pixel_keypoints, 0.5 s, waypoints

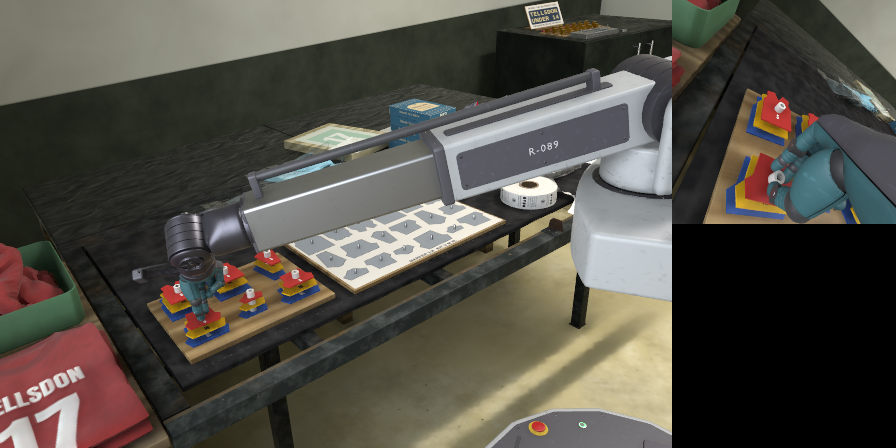R -255 163 1079, 8 89 44, -24 -41 88, 8, tips 16 36 122, 24 60 122, 7 57 124, -8 30 74, -17 31 65. Base. Camera 662, -8 -89 -44

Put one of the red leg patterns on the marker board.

R350528491363616494362607488t499505498i500499500m499496498r500499495l501501497 B500500500
